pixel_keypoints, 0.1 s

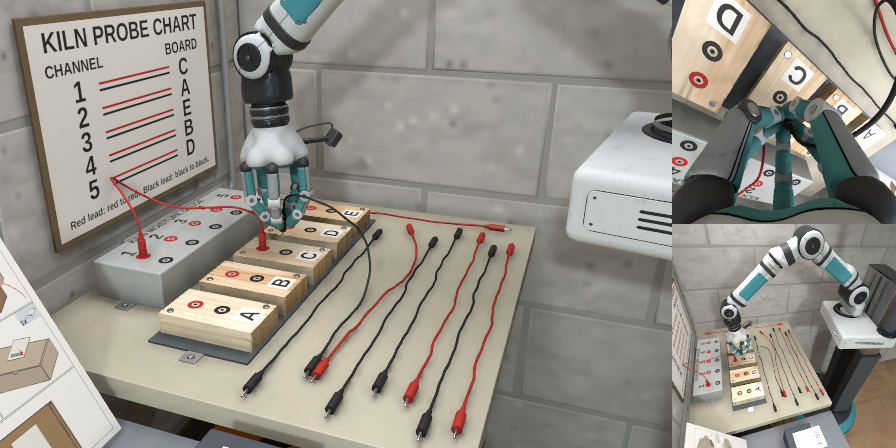R -86 -8 1019, 9 96 27, -59 27 -76, 5, tips 0 -10 145, 11 -7 146, 3 12 145, -6 7 144, -9 -4 142. Base. Camera 468, 0 -93 -38

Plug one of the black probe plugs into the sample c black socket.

R438387503449496501441500505t500511493i482509487m492482488r511487488l511504492 B500500500
